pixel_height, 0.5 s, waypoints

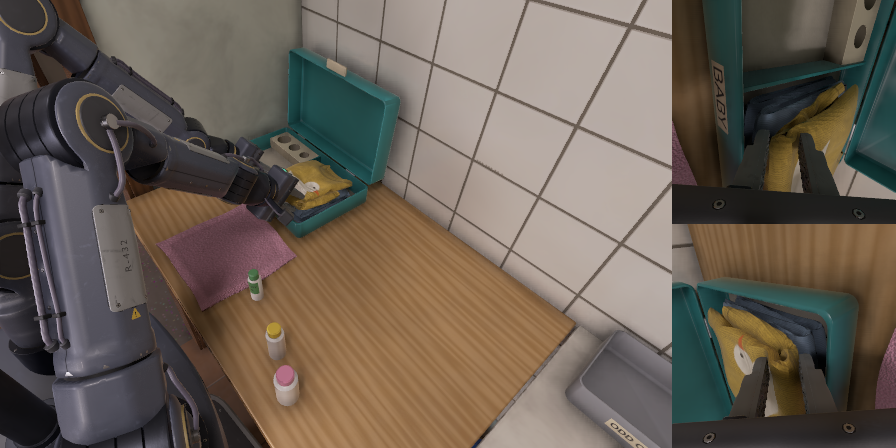R -77 596 669, 41 71 57, -55 69 -46, 26. L -143 598 747, 63 71 30, 55 -69 46, 26. Base. Camera 670, 2 71 71, 100 -3 0

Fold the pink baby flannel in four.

R248184187467504528500 L218156186479495538500 B500500500
